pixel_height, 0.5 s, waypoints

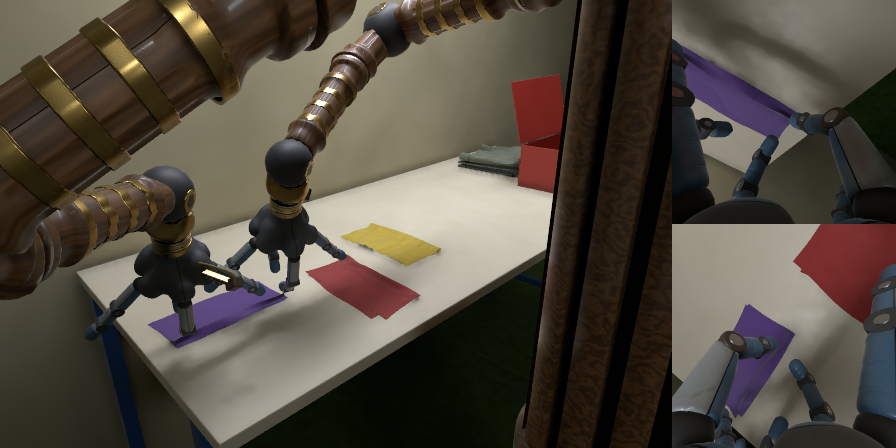R -136 463 904, -17 93 33, 42 37 -83, 31, tips 0 -25 179, 143 0 161, 0 25 179, -146 0 158. L -298 464 756, -16 93 34, 41 37 -83, 30, tips 0 25 179, 146 0 158, 0 -25 179, -146 0 158. Base. Camera 533, -1 36 93, 100 4 0

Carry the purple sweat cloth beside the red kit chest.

R267240145460554491501t500500500i501500498m500500500r500500500 L123286173463501482499t500501500i500500500m500500500r500500500 B500500500
